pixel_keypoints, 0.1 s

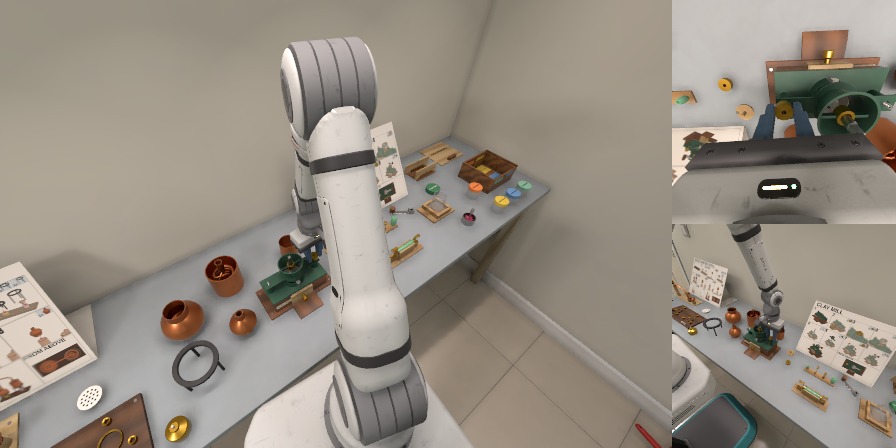R -66 91 846, 0 68 74, -78 46 -43, 25. Base. Camera 790, 0 -69 -73

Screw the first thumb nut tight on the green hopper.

R474505500486539502468552499 B500500500
